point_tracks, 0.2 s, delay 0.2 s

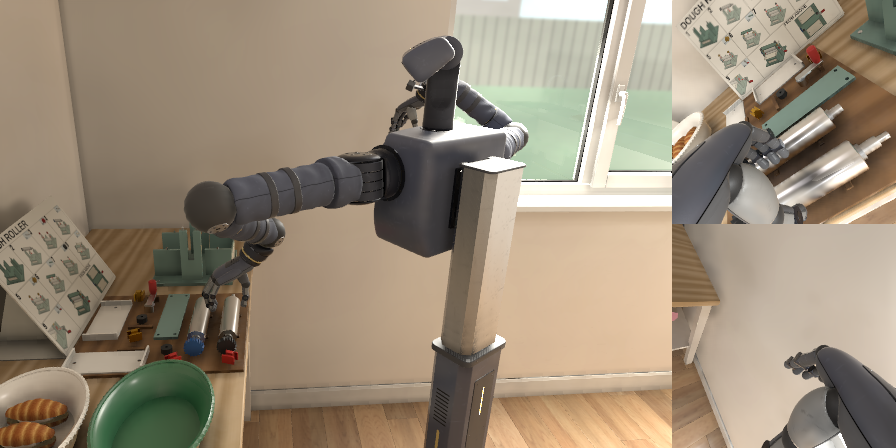R 229 -300 1753, -4 94 34, -64 -29 71, 96, tips 15 -12 123, 21 106 124, 4 106 125, -13 107 122, -28 104 102. L -270 198 1326, -4 94 35, 99 0 12, 57, tips 15 -11 124, 21 -82 126, 4 -83 125, -12 -83 122, -27 -85 109. Base. Camera 731, 4 -94 -34
0: (406.6, 96.5, 1.712)
1: (416.7, 136.1, 1.712)
2: (391.2, 130.4, 1.794)
3: (0.015, -0.012, 0.123)
4: (0.021, 0.106, 0.124)
5: (0.004, 0.106, 0.125)
6: (-0.013, 0.107, 0.122)
7: (-0.028, 0.104, 0.102)
10: (226.4, 257.9, 1.285)
11: (243.3, 301.0, 1.331)
12: (212.4, 301.6, 1.322)
13: (0.015, -0.011, 0.124)
14: (0.021, -0.082, 0.126)
15: (0.004, -0.083, 0.125)
16: (-0.012, -0.083, 0.122)
17: (-0.027, -0.085, 0.109)
base: (0.000, 0.000, 0.000)

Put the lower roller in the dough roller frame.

0: (406.5, 96.5, 1.712)
1: (416.6, 136.1, 1.712)
2: (391.0, 130.4, 1.795)
10: (227.7, 274.0, 1.301)
11: (242.7, 316.1, 1.347)
12: (215.7, 316.9, 1.338)
13: (0.015, -0.016, 0.124)
14: (0.021, -0.077, 0.126)
15: (0.004, -0.078, 0.125)
16: (-0.012, -0.078, 0.122)
17: (-0.027, -0.081, 0.109)
